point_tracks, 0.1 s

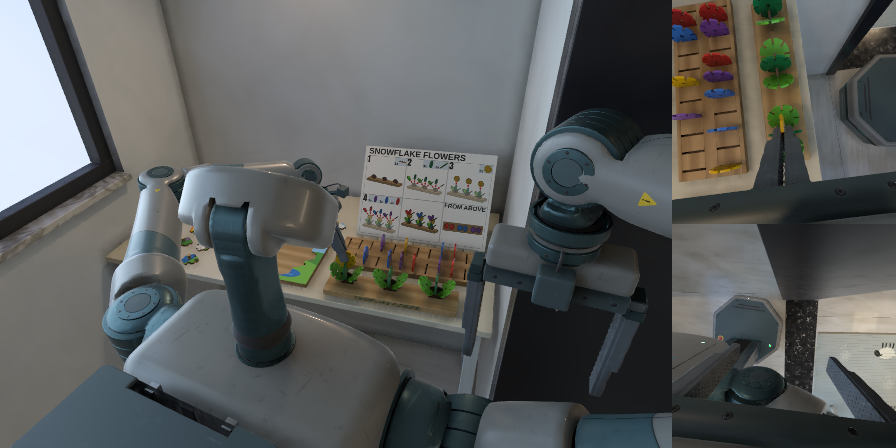R 228 160 514, 5 84 54, 89 20 -40, 128. L 23 89 1209, 38 83 40, -30 52 -80, 3. Base. Camera 845, -5 -84 -54
0: (550.7, 280.9, 0.449)
1: (465.0, 340.4, 0.543)
2: (600.7, 381.4, 0.484)
10: (326.4, 218.8, 1.161)
11: (342.0, 257.6, 1.200)
12: (344.4, 252.7, 1.218)
base: (0.000, 0.000, 0.000)

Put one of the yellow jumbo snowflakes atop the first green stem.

0: (550.6, 280.4, 0.450)
1: (465.0, 340.0, 0.544)
2: (600.6, 381.0, 0.485)
10: (326.5, 219.1, 1.161)
11: (341.1, 259.5, 1.195)
12: (345.1, 251.3, 1.225)
